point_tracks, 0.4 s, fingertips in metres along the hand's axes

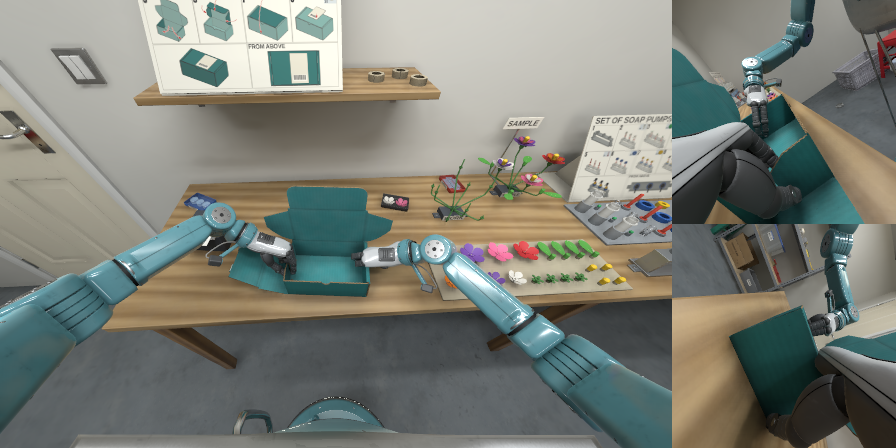R 82 114 663, -26 26 93, -97 -11 -24, 9, tips 14 34 123, 21 58 124, 5 58 124. L -135 132 622, 21 77 60, -98 19 10, 1, tips 15 -37 124, 15 -61 126, 7 -45 62. Base. Head 0 48. Camera 586, 0 -67 -74
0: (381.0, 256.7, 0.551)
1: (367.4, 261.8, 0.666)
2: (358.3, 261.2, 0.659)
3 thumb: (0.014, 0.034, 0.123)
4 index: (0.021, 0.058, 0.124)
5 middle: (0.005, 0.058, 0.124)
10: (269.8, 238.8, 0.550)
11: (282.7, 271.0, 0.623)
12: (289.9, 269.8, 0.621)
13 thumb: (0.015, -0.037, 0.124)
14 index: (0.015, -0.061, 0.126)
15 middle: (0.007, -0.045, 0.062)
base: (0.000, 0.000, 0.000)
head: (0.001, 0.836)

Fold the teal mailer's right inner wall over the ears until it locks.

0: (381.2, 259.8, 0.558)
1: (366.1, 263.8, 0.672)
2: (359.9, 263.5, 0.667)
3 thumb: (0.016, 0.039, 0.122)
4 index: (0.021, 0.057, 0.124)
10: (270.1, 238.7, 0.552)
11: (277.9, 271.8, 0.626)
12: (295.2, 268.8, 0.621)
13 thumb: (0.015, -0.016, 0.124)
14 index: (0.015, -0.079, 0.126)
15 middle: (0.006, -0.043, 0.075)
head: (0.000, 0.833)
